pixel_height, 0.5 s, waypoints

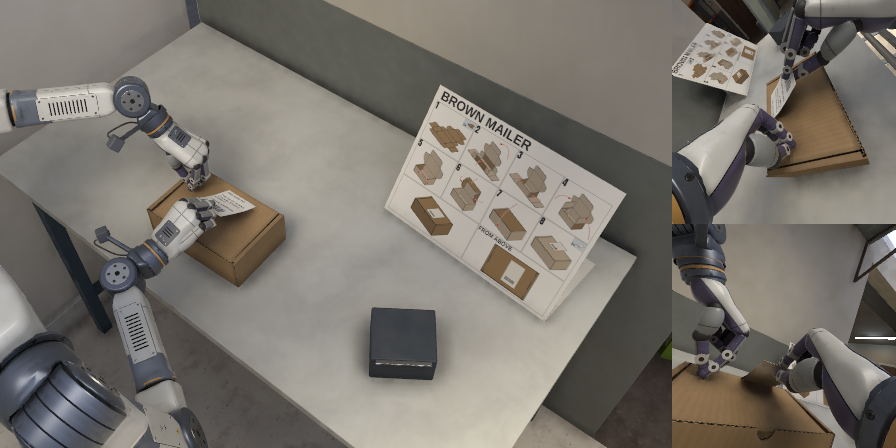R -245 1080 890, 54 46 70, 43 -87 24, 0, tips 17 41 124, 19 51 126, 6 45 63, -10 43 56, -22 42 51. L -298 1124 992, 2 100 1, -93 1 37, 0, tips 15 -46 123, 24 -47 124, 6 -47 124, -10 -43 56, -22 -42 51. Base. Camera 1219, 0 79 62, 100 0 0

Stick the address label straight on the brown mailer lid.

R205221104500500500501t504510497i501488496m500499500r500500500l501499500 L191185088500500501500t504475487i495512495m499511493r500500500l500500500
